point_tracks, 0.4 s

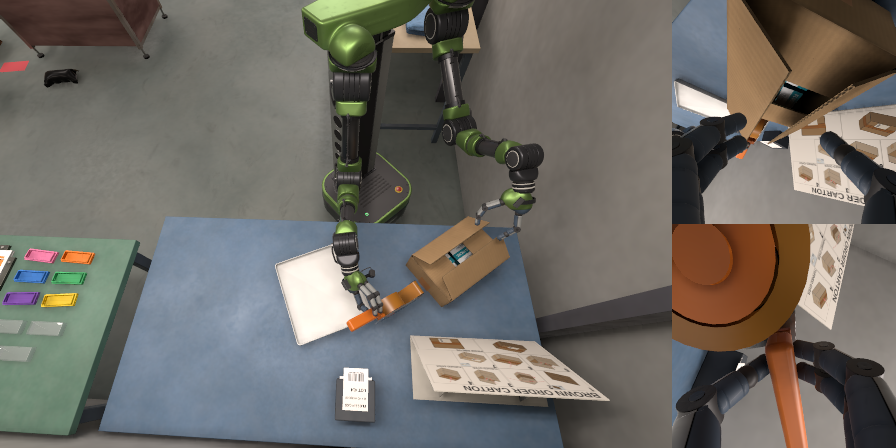R 121 280 966, 51 78 -37, 35 -58 -74, 16, tips 0 -18 144, 12 15 146, -12 16 146. L 499 14 984, -48 74 47, 78 60 -17, 67, tips 0 42 146, 12 -42 147, -12 -42 147. Base. Camera 1910, -3 -42 -91
0: (353.1, 279.1, 1.010)
1: (370.7, 313.2, 0.979)
2: (375.7, 309.1, 0.952)
3: (0.000, -0.018, 0.144)
4: (0.012, 0.015, 0.146)
5: (-0.012, 0.016, 0.146)
10: (517.4, 198.2, 0.928)
11: (500.9, 235.4, 0.977)
12: (477.7, 219.1, 0.992)
13: (0.000, 0.042, 0.146)
14: (0.012, -0.042, 0.147)
15: (-0.012, -0.042, 0.147)
base: (0.000, 0.000, 0.000)

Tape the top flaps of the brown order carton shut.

0: (355.4, 278.6, 1.008)
1: (374.5, 311.7, 0.971)
2: (377.6, 309.2, 0.955)
3: (0.000, 0.003, 0.135)
4: (0.012, -0.001, 0.139)
5: (-0.012, -0.002, 0.139)
10: (513.8, 205.0, 0.953)
11: (497.4, 241.3, 0.998)
12: (475.0, 224.7, 1.014)
13: (0.000, 0.043, 0.146)
